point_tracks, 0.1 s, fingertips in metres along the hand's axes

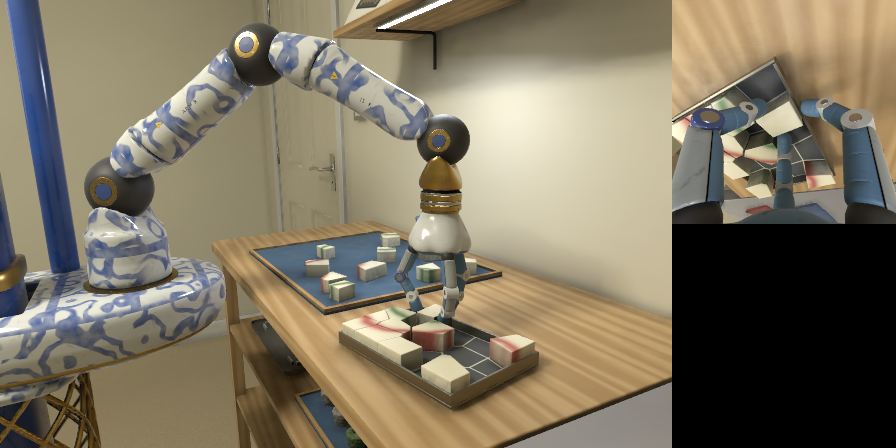R 155 128 721, 0 98 18, 91 7 -40, 43, tips 0 -29 147, 25 15 146, -25 15 146. Base. Camera 310, -4 -98 -19
0: (438.8, 229.4, 0.700)
1: (415.7, 303.5, 0.734)
2: (457.0, 309.2, 0.708)
3 thumb: (0.000, -0.029, 0.147)
4 index: (0.025, 0.015, 0.146)
5 middle: (-0.025, 0.015, 0.146)
base: (0.000, 0.000, 0.000)

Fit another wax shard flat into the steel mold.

0: (438.9, 218.0, 0.696)
1: (415.5, 293.0, 0.730)
2: (457.3, 298.4, 0.705)
3 thumb: (0.000, -0.029, 0.146)
